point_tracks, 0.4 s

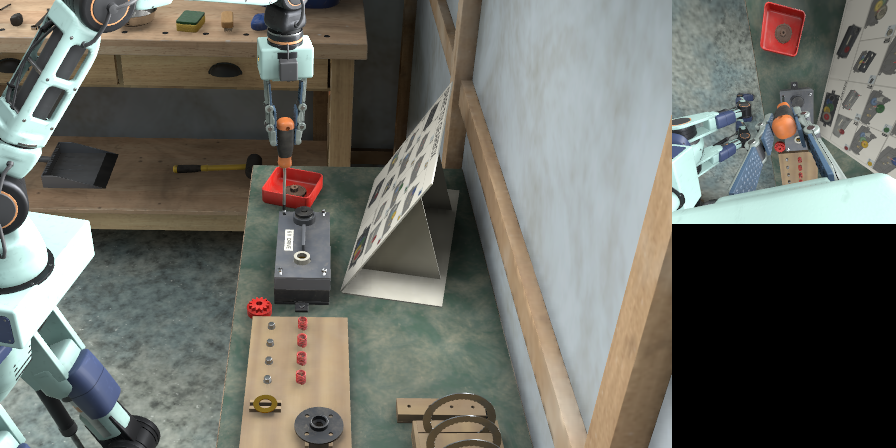R -96 -173 1688, -3 83 55, 98 -8 17, 32. Base. Camera 1051, 3 -83 -56
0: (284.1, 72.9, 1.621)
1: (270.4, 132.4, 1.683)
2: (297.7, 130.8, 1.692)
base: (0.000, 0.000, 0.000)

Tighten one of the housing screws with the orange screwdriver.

0: (284.9, 75.6, 1.623)
1: (276.8, 130.1, 1.702)
2: (291.8, 138.2, 1.678)
